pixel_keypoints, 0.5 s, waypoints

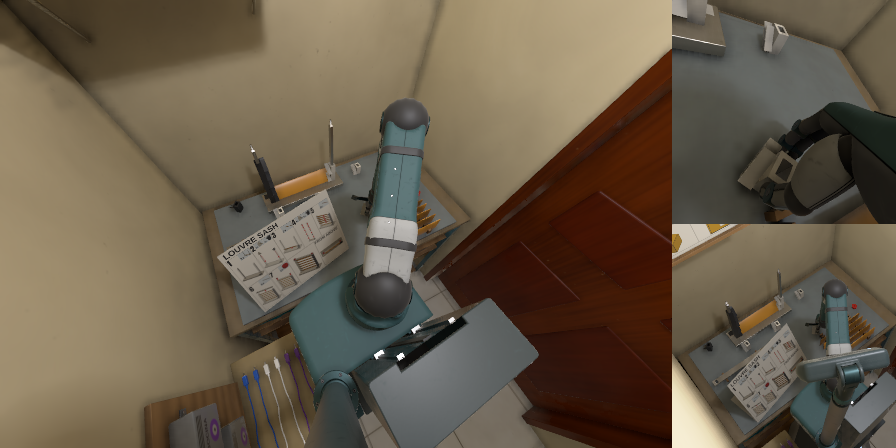R 149 -71 1045, -16 58 80, 34 -73 59, 28, tips 15 26 124, 23 69 125, 7 69 125. Base. Camera 1695, 0 -51 -86

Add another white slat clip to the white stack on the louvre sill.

R532415424525452433527444427t501510498i499493499m500495499 B500500500
